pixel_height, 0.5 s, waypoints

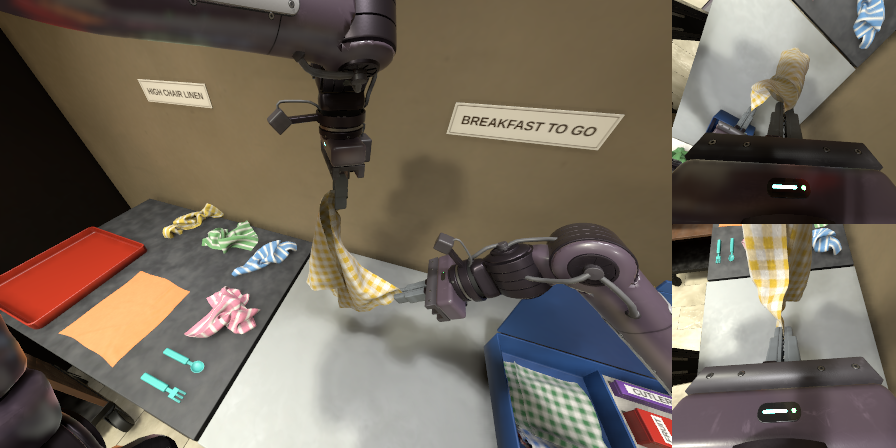R 138 423 267, -64 72 25, 36 -1 93, 2. L 7 232 341, 0 100 0, -20 0 98, 2. Base. Head 12 40. Camera 689, 0 64 76, 100 0 0

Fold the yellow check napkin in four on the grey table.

R430291291491493477498 L340211439500519499499 B500500500
